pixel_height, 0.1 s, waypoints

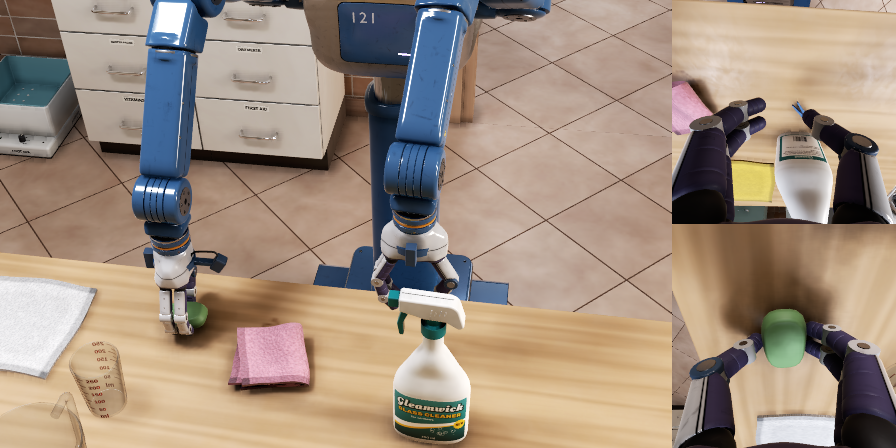R -295 1092 1051, 0 100 -3, -11 -3 -99, 44, tips 0 -31 146, 12 30 147, -12 30 147. L 69 987 967, 0 100 0, 98 0 -19, 40, tips 0 30 145, 12 -28 147, -12 -28 147. Camera 1113, -3 66 75, 100 5 0

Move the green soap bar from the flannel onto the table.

R184309027500500500512t500493500i500506500m500505500 L413297125500500500501t500500500i500499500m500500501
